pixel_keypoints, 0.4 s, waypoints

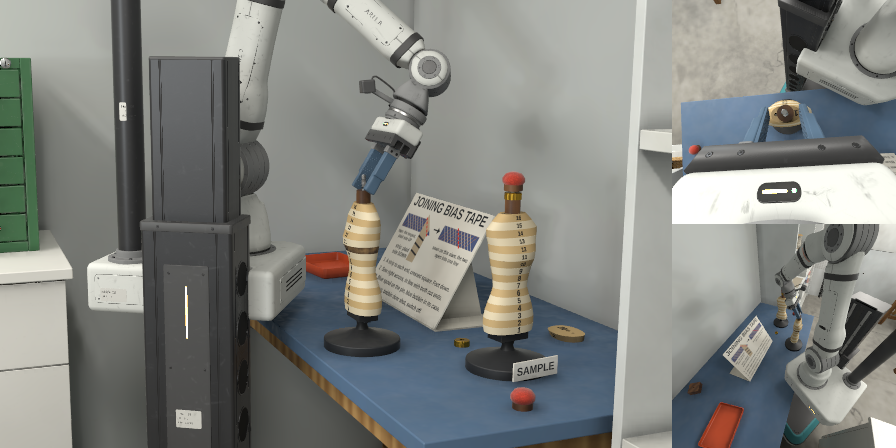R 51 -68 1659, -50 86 -4, -36 -16 92, 42. Base. Camera 495, 1 -99 -17

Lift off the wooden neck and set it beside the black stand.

R562360502536453501521446501 B500500500
